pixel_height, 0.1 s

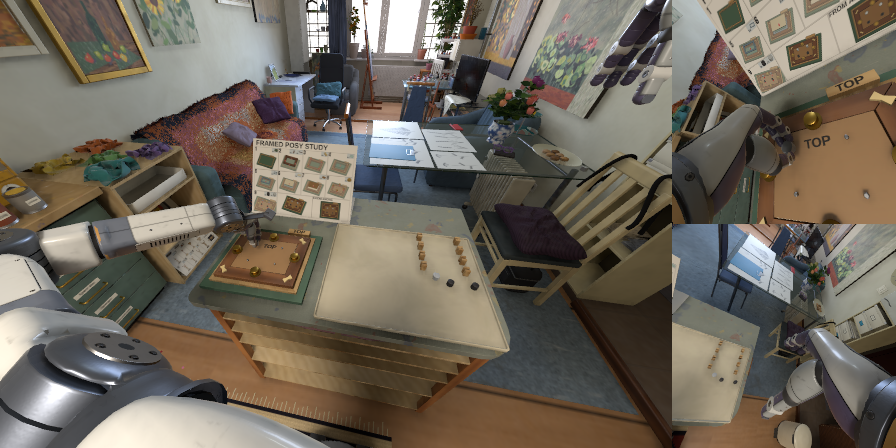R 373 55 339, 0 100 0, 42 0 91, 96, tips 15 -12 123, 21 106 124, 4 106 125, -13 107 122, -28 104 102. L -270 533 526, 0 100 0, 15 0 -99, 13, tips 14 -31 124, 24 -59 125, 6 -60 125, -11 -43 56, -22 -42 51. Base. Head 25 41. Camera 598, 0 66 75, 100 0 0

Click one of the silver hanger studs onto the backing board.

R621083543 L254239064500500500487t502484495i498509497m500506498r500500500l501501501 B500500500
